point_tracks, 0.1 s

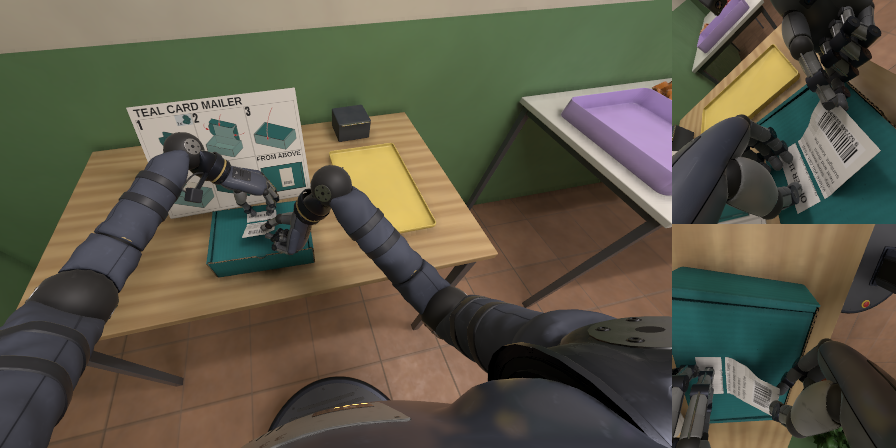R -157 18 622, -92 4 39, 25 82 51, 0, tips 15 36 124, 17 59 125, 6 45 62, -10 42 56, -22 42 51. L -196 -34 701, 1 59 81, -98 15 -10, 23, tips 16 -29 124, 21 -67 125, 4 -68 125, -13 -68 121, -27 -70 109. Base. Head -15 54. Camera 1414, 0 -59 -80
0: (313.2, 229.3, 0.575)
1: (265.1, 227.1, 0.617)
2: (268.5, 234.3, 0.627)
3: (0.015, 0.036, 0.124)
4: (0.017, 0.059, 0.125)
5: (0.006, 0.045, 0.062)
6: (-0.010, 0.042, 0.056)
7: (-0.022, 0.042, 0.051)
10: (246.7, 176.1, 0.604)
11: (250.7, 211.2, 0.698)
12: (267.6, 208.9, 0.703)
13: (0.016, -0.029, 0.124)
14: (0.021, -0.067, 0.125)
15: (0.004, -0.068, 0.125)
16: (-0.013, -0.068, 0.121)
17: (-0.027, -0.070, 0.109)
base: (0.000, 0.000, 0.000)
head: (-0.254, 0.936)

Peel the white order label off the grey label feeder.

0: (313.3, 229.3, 0.575)
1: (265.2, 227.3, 0.616)
2: (268.5, 234.5, 0.627)
4: (0.016, 0.056, 0.124)
6: (-0.010, 0.042, 0.057)
7: (-0.022, 0.042, 0.050)
10: (247.0, 178.3, 0.610)
11: (249.8, 213.0, 0.704)
12: (268.4, 210.4, 0.709)
13: (0.013, -0.025, 0.125)
15: (0.004, -0.069, 0.127)
16: (-0.013, -0.069, 0.121)
17: (-0.027, -0.071, 0.109)
